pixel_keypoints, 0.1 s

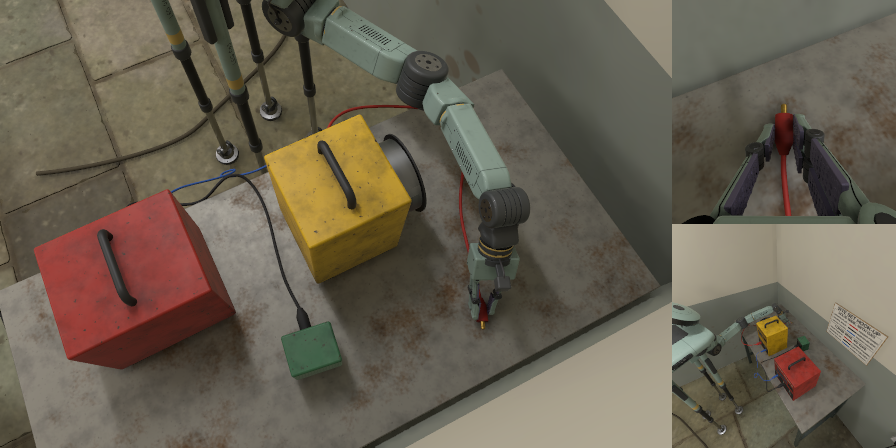R 305 170 1056, 1 81 58, -100 1 1, 22. Base. Camera 1082, -1 -35 -94

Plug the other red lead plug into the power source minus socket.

R657545472653613473643613473 B500500500
